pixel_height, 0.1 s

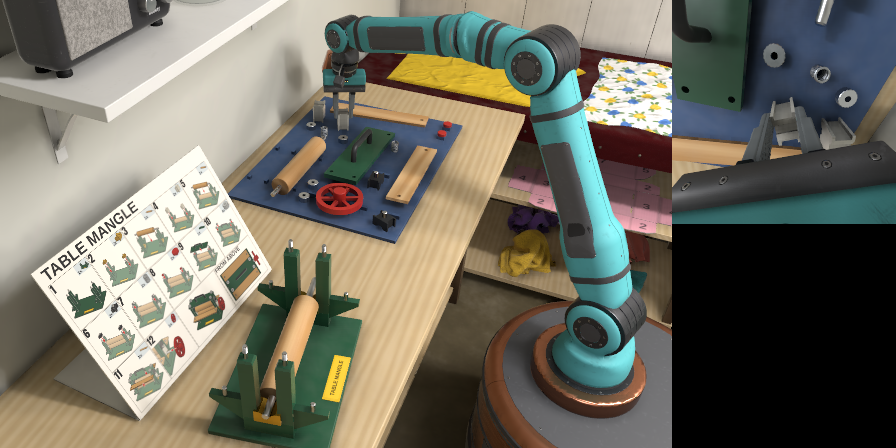R 30 874 1632, 0 100 0, -100 0 -6, 29. Base. Camera 934, 1 61 79, 100 -1 0

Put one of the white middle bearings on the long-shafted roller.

R342111065500500500489 B500500500
